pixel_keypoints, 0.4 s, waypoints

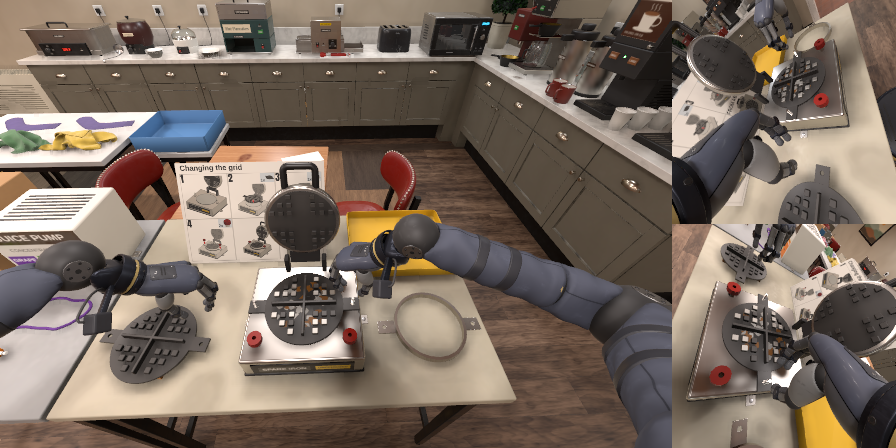R 34 141 595, 3 73 69, -89 -29 34, 30, tips 15 24 124, 24 69 125, 6 69 126, -10 40 66, -22 39 59. L -291 175 559, -2 73 68, -85 35 -40, 30, tips 15 -24 125, 23 -69 126, 6 -69 126, -10 -40 66, -21 -39 59. Base. Camera 1466, 0 -72 -69

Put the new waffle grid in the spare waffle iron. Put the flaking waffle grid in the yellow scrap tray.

R472546511486609502467588517t500500500i500500500m500500500r500500499l500500500 L282596554299652546325632549t500500500i500500500m500500500r500500500l500500499 B500500500
